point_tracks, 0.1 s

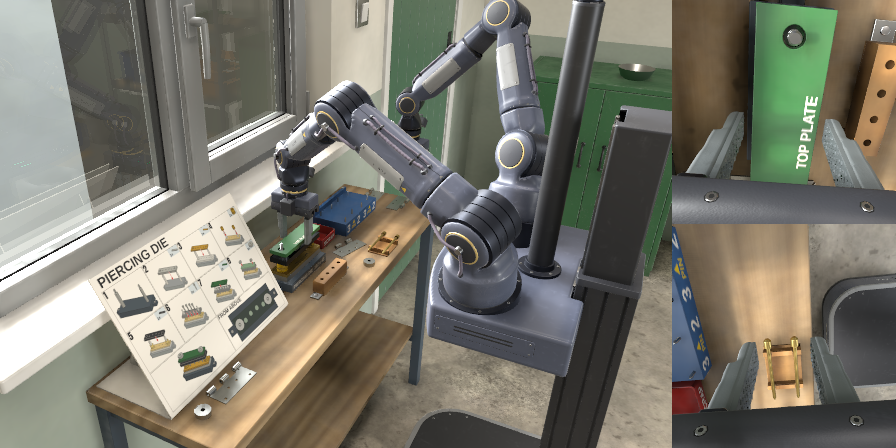R 195 -128 1735, -1 89 46, 89 22 -40, 40. L -102 30 1562, -1 89 46, 89 22 -40, 61. Base. Camera 862, 1 -89 -46
0: (406.8, 137.4, 1.679)
1: (394.2, 175.8, 1.747)
2: (414.1, 179.9, 1.723)
10: (293.6, 191.8, 1.506)
11: (308.5, 238.4, 1.545)
12: (281.1, 231.2, 1.578)
base: (0.000, 0.000, 0.000)

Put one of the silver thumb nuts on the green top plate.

0: (406.7, 137.4, 1.679)
1: (394.1, 175.8, 1.747)
2: (414.0, 179.8, 1.723)
10: (293.9, 187.0, 1.500)
11: (308.8, 233.9, 1.539)
12: (281.3, 226.8, 1.571)
